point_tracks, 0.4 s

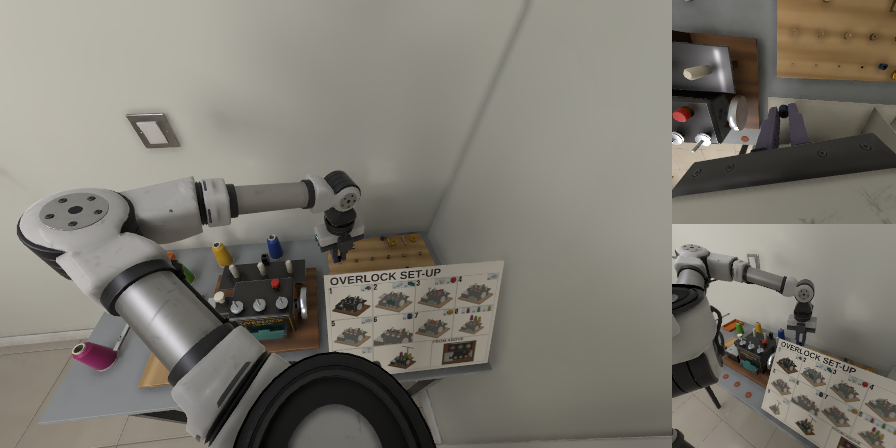R 8 88 632, 0 69 73, 92 -28 27, 14. Base. Camera 715, 0 -69 -72
0: (338.5, 225.2, 0.545)
1: (332.1, 257.5, 0.627)
2: (343.6, 253.5, 0.636)
base: (0.000, 0.000, 0.000)

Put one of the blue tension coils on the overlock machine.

0: (298.1, 233.4, 0.506)
1: (299.4, 265.9, 0.590)
2: (307.0, 263.4, 0.596)
